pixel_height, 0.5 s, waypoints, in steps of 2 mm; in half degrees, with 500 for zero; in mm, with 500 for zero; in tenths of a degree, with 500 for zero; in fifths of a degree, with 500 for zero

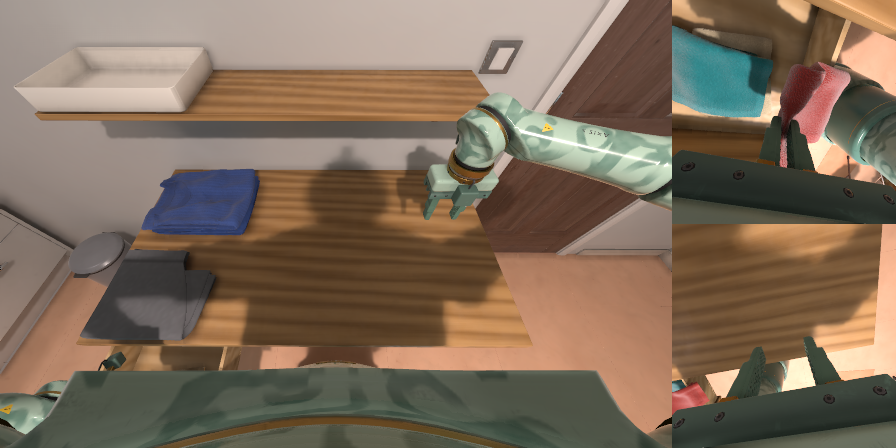R 230 419 329, 0 100 1, 100 0 2, 48. L -399 686 -22, 23 97 0, 97 -23 1, 9. Base. Head 0 54. Camera 1489, 0 81 58, 100 0 0

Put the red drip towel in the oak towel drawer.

R440212535 L125408370500500508495 B500500500
